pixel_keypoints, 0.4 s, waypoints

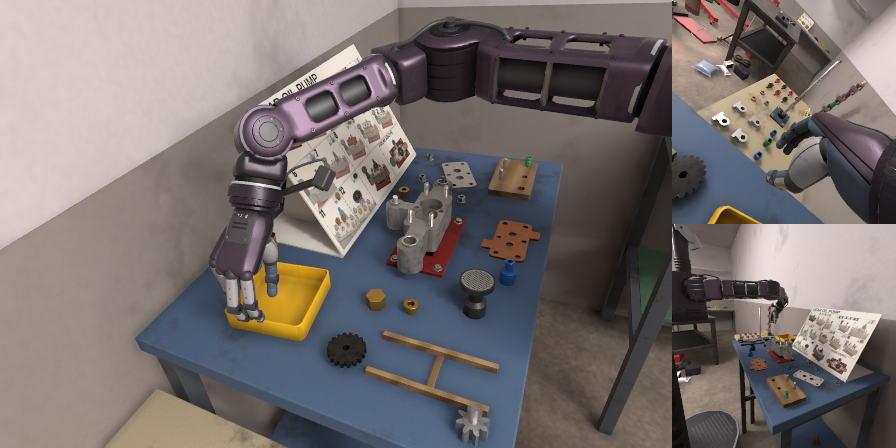R -90 95 555, 13 82 56, -38 56 -73, 29, tips 13 19 105, 20 60 105, 6 61 105, -8 34 55, -17 33 50. Base. Camera 518, -10 -82 -57

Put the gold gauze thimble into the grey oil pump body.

R429452547464551539429580567t500498500i500502500m500502500r500500500l500500500 B500500500
